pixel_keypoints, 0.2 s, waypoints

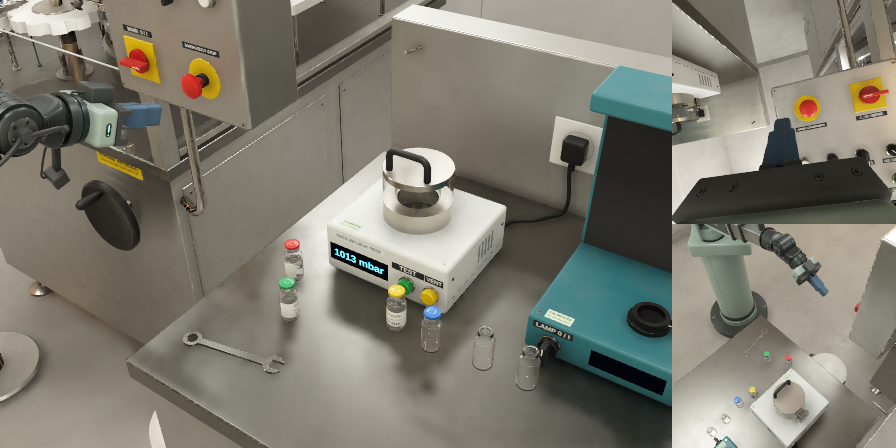R -264 -156 1069, 59 -16 79, -77 -38 50, 0. Camera 727, -4 -80 -60

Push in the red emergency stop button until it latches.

R243339523317326519306319520
